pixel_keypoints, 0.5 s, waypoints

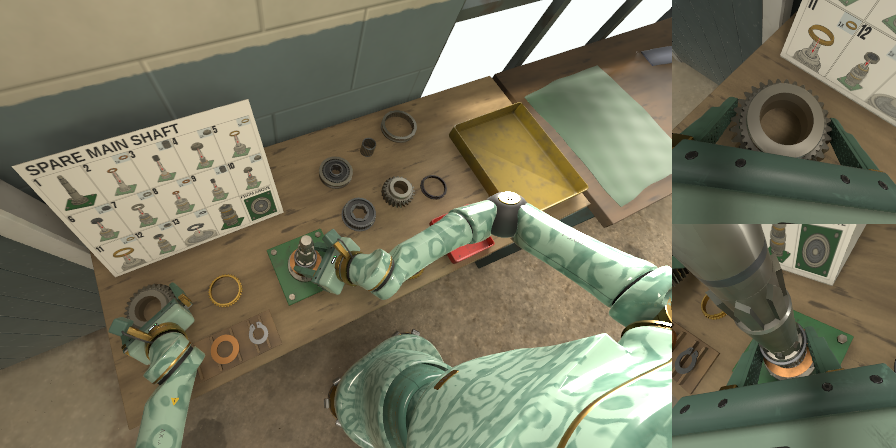R -68 78 722, -72 -7 69, 42 -83 36, 51. L -399 183 681, -62 -25 74, 66 -67 33, 110. Base. Camera 783, 10 -36 -93

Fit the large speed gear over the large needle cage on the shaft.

R518565475465587464489517491 L342657460347590456310636475 B500500500
